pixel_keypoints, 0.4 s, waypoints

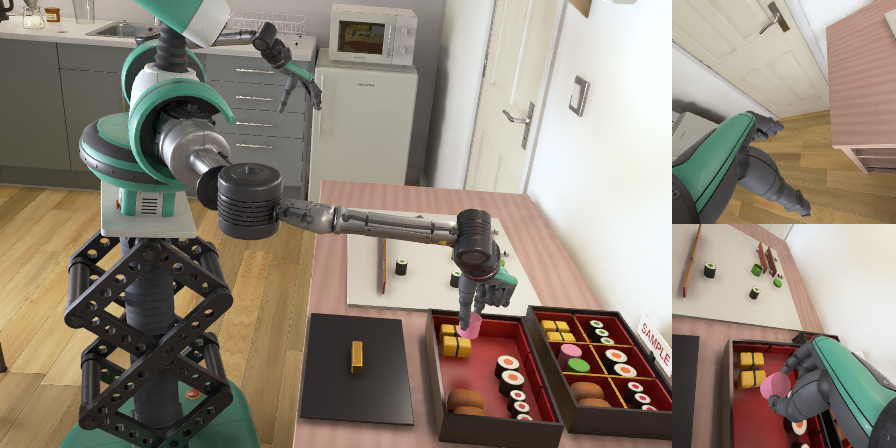R 230 155 1067, -9 89 44, 60 -31 74, 19, tips 15 23 125, 15 68 126, 7 45 62, -11 43 56, -22 42 51. L -103 -331 1794, -7 90 43, -87 16 -46, 96, tips 15 12 123, 21 -106 124, 4 -106 125, -13 -107 122, -28 -104 102. Base. Camera 689, 7 -90 -43

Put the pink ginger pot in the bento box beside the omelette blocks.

R643560481626657487633648477t501511498i501490498m500500501r500500500l501499500 L465262500444327500481323500 B500500500
